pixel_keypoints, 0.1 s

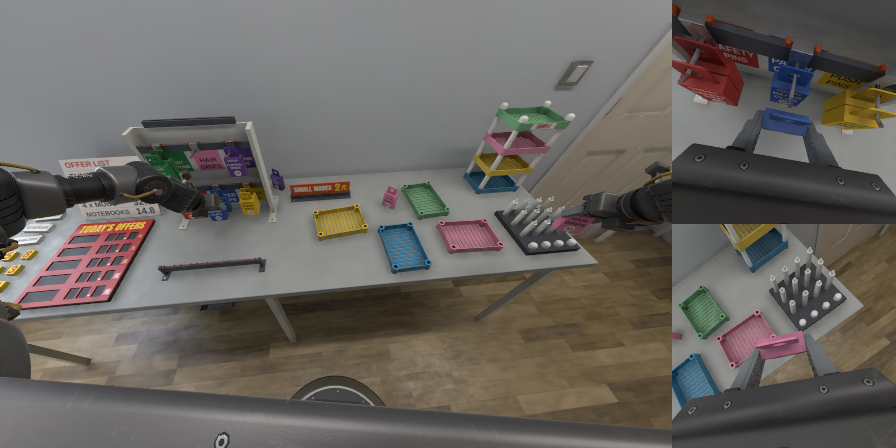R 634 -20 578, 18 12 98, 95 24 -20, 53. L -434 -56 799, -6 9 99, 99 -8 7, 53. Base. Camera 693, 0 -65 -76

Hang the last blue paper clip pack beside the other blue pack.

R794473499728483498757492500 L360464502388474501370475502 B500500500
